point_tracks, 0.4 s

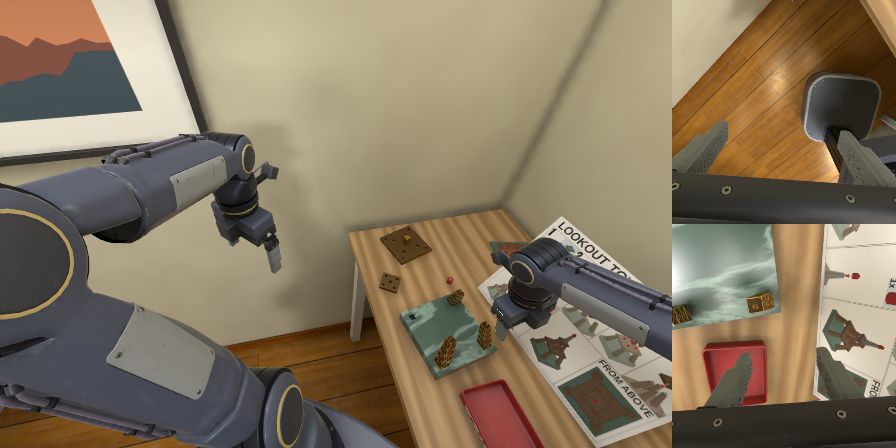R 391 226 661, 21 72 66, 92 -37 11, 63. L -166 57 612, 0 71 71, 82 41 -41, 110. Base. Camera 802, 0 -71 -71
0: (525.7, 295.6, 0.582)
1: (497.9, 334.4, 0.657)
2: (530.7, 318.7, 0.666)
10: (239.4, 206.8, 0.527)
11: (276.5, 266.2, 0.585)
12: (230.9, 237.4, 0.638)
base: (0.000, 0.000, 0.000)

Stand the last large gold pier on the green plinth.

0: (601.1, 318.1, 0.499)
1: (557.4, 359.0, 0.575)
2: (595.5, 341.2, 0.584)
10: (239.4, 206.8, 0.526)
11: (276.6, 266.3, 0.585)
12: (230.9, 237.4, 0.638)
